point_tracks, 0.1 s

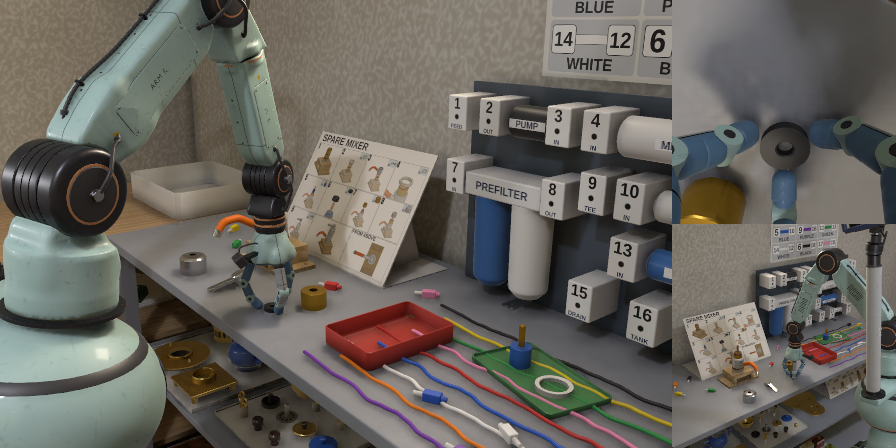R -123 153 1345, 1 96 29, -44 -26 86, 37, tips 0 -27 146, 24 14 146, -22 13 146. Base. Camera 547, -1 -96 -29
0: (269.7, 243.3, 1.310)
1: (277.5, 307.0, 1.320)
2: (267.0, 296.5, 1.369)
3: (0.000, -0.027, 0.146)
4: (0.024, 0.014, 0.146)
5: (-0.022, 0.013, 0.146)
base: (0.000, 0.000, 0.000)

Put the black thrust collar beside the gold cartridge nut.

0: (269.6, 238.0, 1.308)
1: (277.7, 302.2, 1.316)
2: (266.4, 291.1, 1.369)
3: (0.000, -0.028, 0.146)
4: (0.025, 0.014, 0.146)
5: (-0.024, 0.013, 0.146)
